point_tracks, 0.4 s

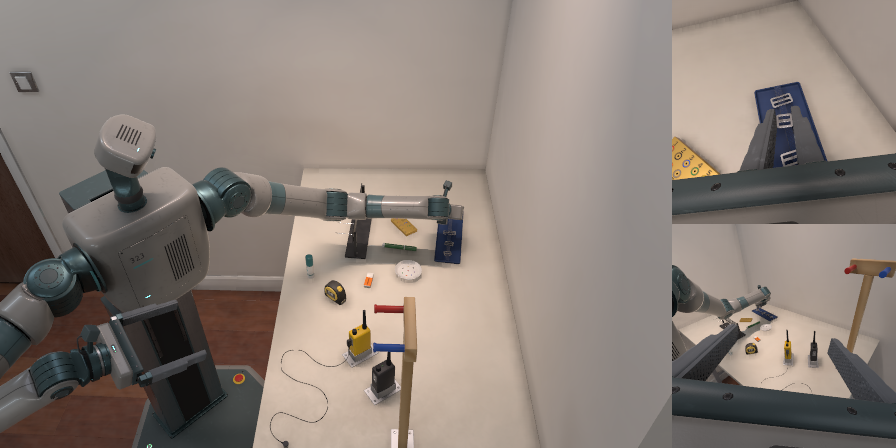R -318 225 1229, 78 -21 59, 56 68 -48, 128. L 411 -35 2110, 33 6 94, 94 12 -33, 21. Base. Camera 2249, -4 -74 -67
0: (128.3, 349.0, 1.158)
1: (169.7, 303.5, 1.265)
2: (199.9, 357.1, 1.193)
10: (443.3, 210.5, 1.997)
11: (454.0, 213.9, 2.103)
12: (442.7, 212.7, 2.117)
base: (0.000, 0.000, 0.000)

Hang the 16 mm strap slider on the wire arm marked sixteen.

0: (128.0, 349.0, 1.158)
1: (169.5, 303.4, 1.265)
2: (199.7, 357.1, 1.193)
10: (422.2, 184.3, 1.956)
11: (437.3, 189.8, 2.056)
12: (427.8, 192.3, 2.070)
base: (0.000, 0.000, -0.001)
